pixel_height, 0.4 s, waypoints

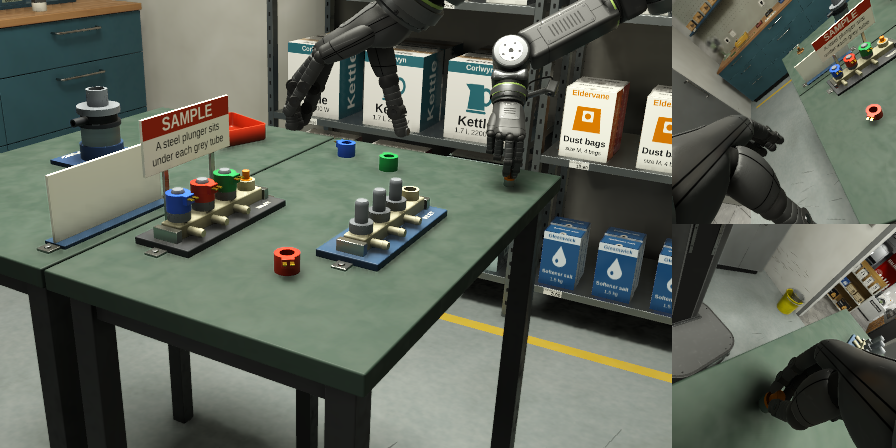R 315 417 1308, 0 100 0, -17 0 -99, 3, tips 13 32 104, 20 48 105, 5 47 105, -8 34 54, -18 33 48. L 17 186 725, 0 100 0, 95 0 -32, 81, tips 13 10 103, 18 -89 104, 3 -90 105, -11 -90 102, -24 -88 86. Base. Camera 447, 1 37 93, 100 -2 0

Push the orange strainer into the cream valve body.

R503159051500518500497t501507497i499494498m501496498r500500497l500501497 L350121261 B500500500
